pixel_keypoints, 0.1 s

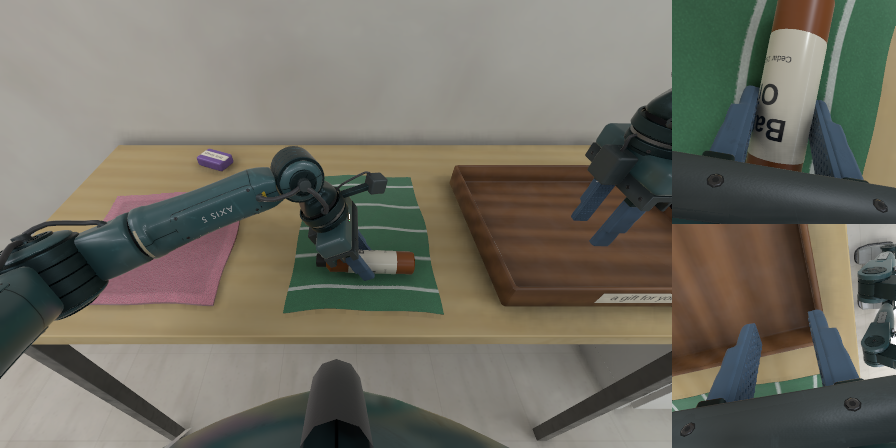R 349 1 422, -1 72 70, -3 70 -72, 38. L 51 65 535, 50 64 59, -3 70 -72, 38. Base. Head 0 45. Camera 445, 0 -71 -70

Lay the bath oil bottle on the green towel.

R818382500 L495487499530584482528527515 B500500500 E501500
